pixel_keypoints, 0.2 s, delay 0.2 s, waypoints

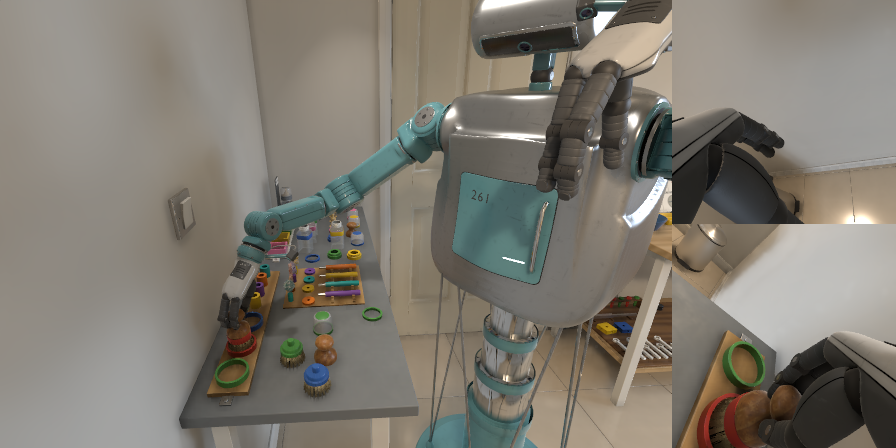R -224 217 782, -17 92 35, -33 28 -90, 19, tips 15 28 124, 24 61 125, 6 62 125. L 224 -51 308, 5 93 37, 82 -25 52, 96, tips 15 12 123, 21 -106 124, 4 -106 125. Base. Camera 570, -5 -93 -37

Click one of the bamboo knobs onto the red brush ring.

R405574503407636506395652498t500495500i500505500m500504500 L782182500 B500501501
